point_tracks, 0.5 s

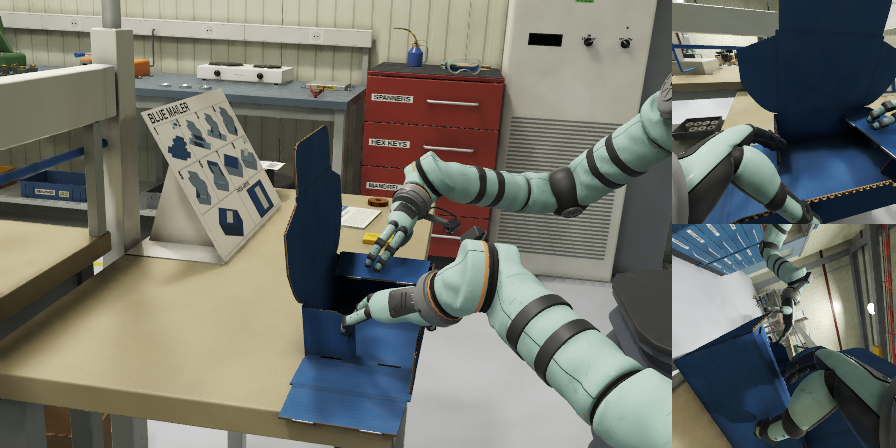R 67 66 1132, -52 85 -3, -15 -13 -98, 60, tips 13 3 104, 18 75 106, 3 76 105. L 71 131 933, 4 48 87, 100 0 -5, 81, tips 12 12 103, 21 -85 105, 2 -95 103. Base. Camera 1255, 4 -96 -29
0: (416.4, 199.6, 1.136)
1: (379.4, 266.3, 1.171)
2: (374.9, 262.7, 1.092)
3: (0.013, 0.003, 0.104)
4: (0.018, 0.075, 0.106)
5: (0.003, 0.076, 0.105)
10: (392.4, 286.5, 0.828)
11: (428.8, 324.2, 0.931)
12: (351.2, 323.7, 0.936)
13: (0.012, 0.012, 0.103)
14: (0.021, -0.085, 0.105)
15: (0.002, -0.095, 0.103)
base: (0.000, 0.000, 0.000)

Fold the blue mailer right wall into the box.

0: (415.4, 201.0, 1.136)
1: (378.8, 267.7, 1.172)
2: (374.3, 264.6, 1.094)
4: (0.019, 0.075, 0.106)
10: (389.2, 290.0, 0.830)
11: (427.1, 326.3, 0.933)
12: (349.7, 327.1, 0.938)
13: (0.012, 0.010, 0.104)
14: (0.018, -0.089, 0.104)
15: (0.003, -0.090, 0.104)
